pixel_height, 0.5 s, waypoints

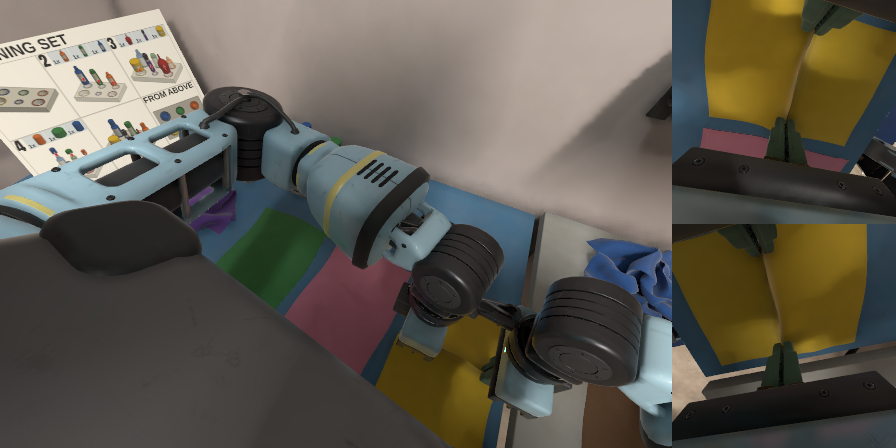R 227 475 90, 1 100 1, 47 -1 88, 2. L 125 475 149, 0 100 0, -48 0 -88, 2. Base. Head 36 52. Camera 483, 0 79 62, 100 0 0

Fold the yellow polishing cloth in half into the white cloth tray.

R501368046500500500498 L420325047500500499498 B501500500 E500500
